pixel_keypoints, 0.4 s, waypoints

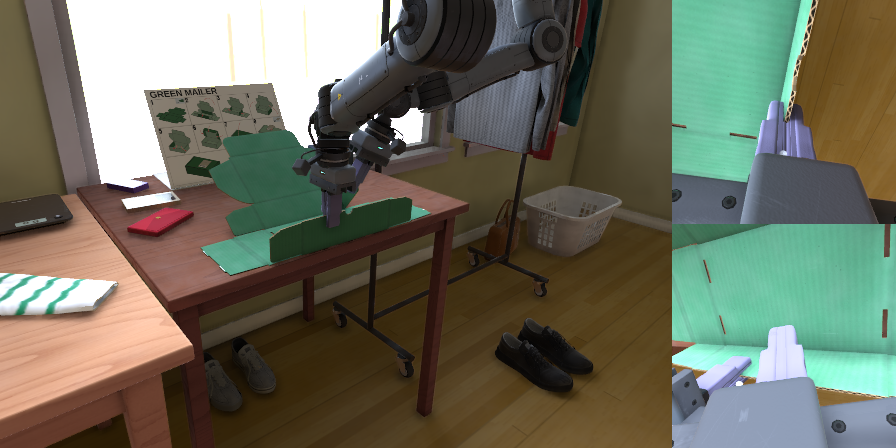R 34 -86 1042, -45 85 26, 71 17 69, 0. L -10 -9 966, -3 92 39, 60 33 -73, 3. Base. Camera 429, 1 -92 -39

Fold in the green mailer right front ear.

R574365548547431544553434549 L520407531520489532515486526 B500500500
